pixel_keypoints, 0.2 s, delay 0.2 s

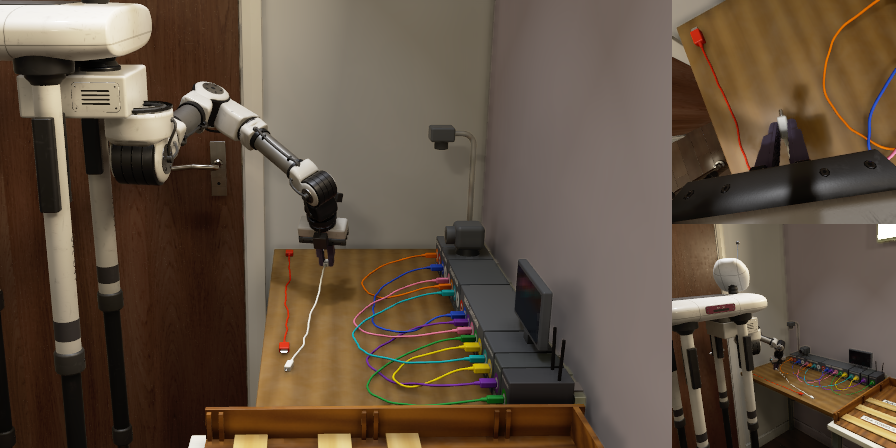R -23 87 2029, 7 74 67, 98 6 -17, 12. Base. Camera 728, 1 -96 -28

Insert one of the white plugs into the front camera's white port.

R502490502508545500515548498 B500500500
